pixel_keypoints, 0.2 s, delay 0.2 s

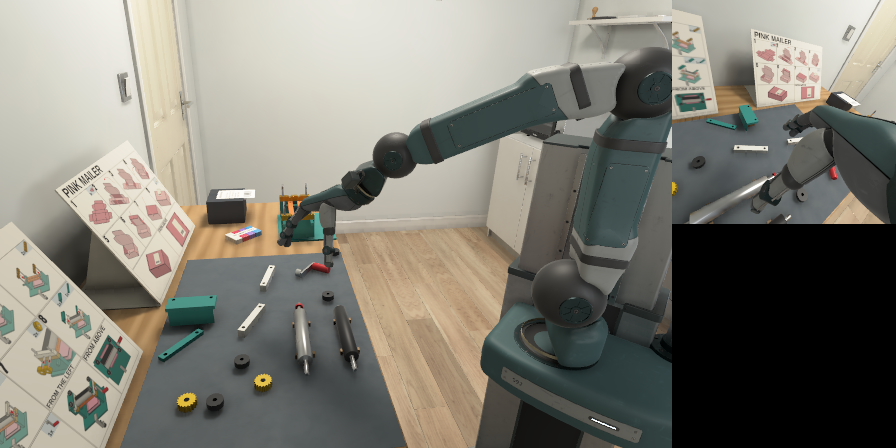R -55 48 802, -30 95 8, -73 -28 63, 96, tips 15 -12 123, 24 106 124, 6 106 125. Base. Camera 527, 1 -92 -39

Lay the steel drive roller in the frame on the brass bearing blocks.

R489445499492553500449523500t500500500i500500500m500500500 B498500604
